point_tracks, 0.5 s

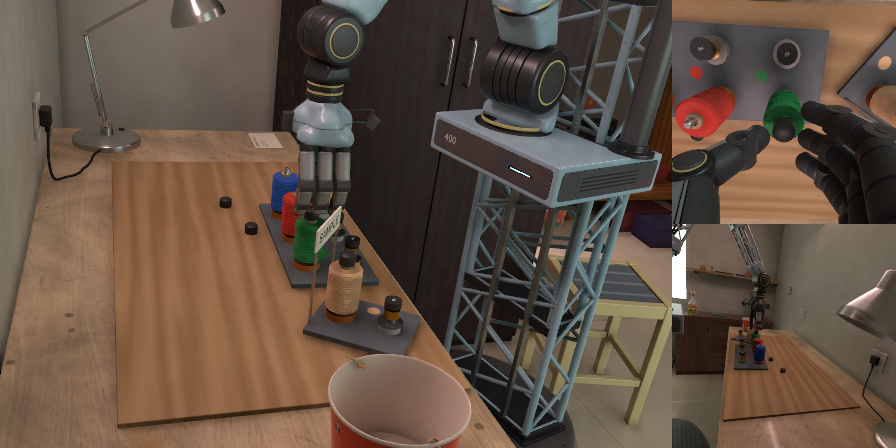R -39 -46 1234, -11 91 41, 26 42 -87, 28, tips 0 -27 176, 30 25 179, 0 25 178, -30 25 178. Camera 623, 11 -91 -41
0: (319.6, 130.1, 1.185)
1: (309.5, 191.1, 1.255)
2: (315.9, 201.9, 1.213)
3: (0.000, -0.027, 0.176)
4: (0.030, 0.025, 0.179)
5: (0.000, 0.025, 0.178)
6: (-0.030, 0.025, 0.178)

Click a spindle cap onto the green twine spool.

0: (318.7, 139.0, 1.192)
1: (309.3, 200.0, 1.258)
2: (314.5, 209.2, 1.223)
3: (0.000, -0.023, 0.176)
4: (0.030, 0.019, 0.179)
5: (0.000, 0.020, 0.178)
6: (-0.030, 0.020, 0.178)
